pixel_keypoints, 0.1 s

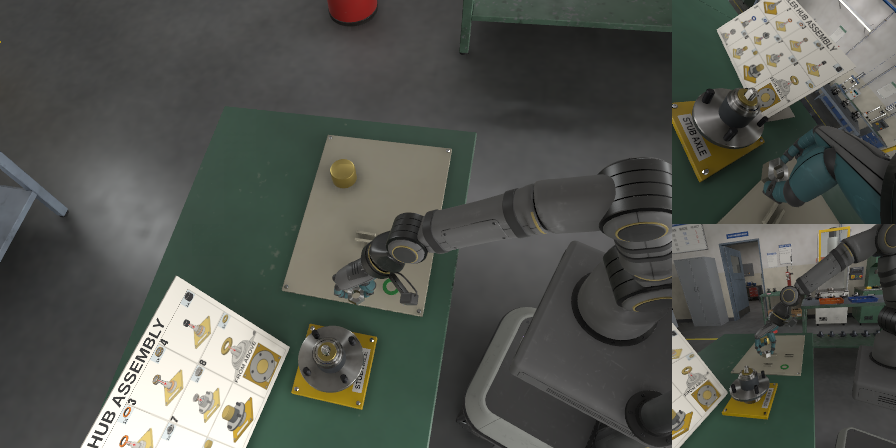R 37 130 1011, 14 46 88, -99 10 11, 15, tips 13 21 105, 12 58 105, 5 38 53. Base. Camera 1059, -14 -46 -88

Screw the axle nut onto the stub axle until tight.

R496595460511629466501634462t500510498i501490498m500500500 B500500500
